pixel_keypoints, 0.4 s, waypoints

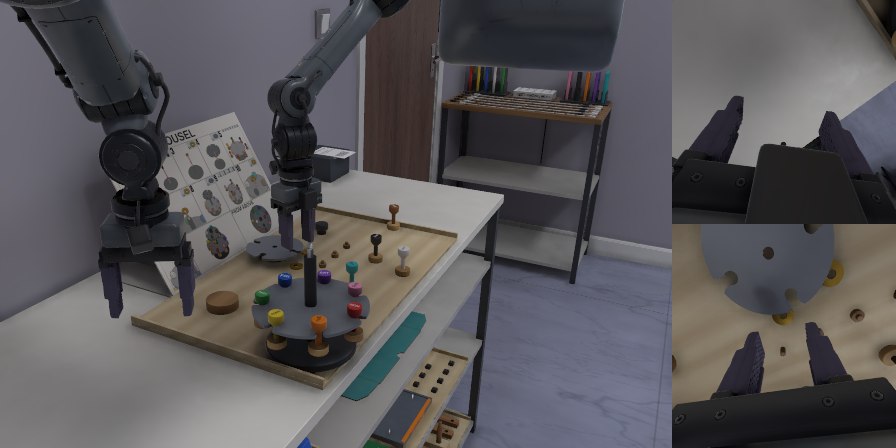R -79 30 1305, 0 93 38, 73 -26 63, 45. L -242 106 839, -1 92 38, 100 -2 7, 82. Base. Camera 1420, 0 -92 -38

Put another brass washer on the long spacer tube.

R461476516449564514474549516 L307493500356617500278620500 B500500500
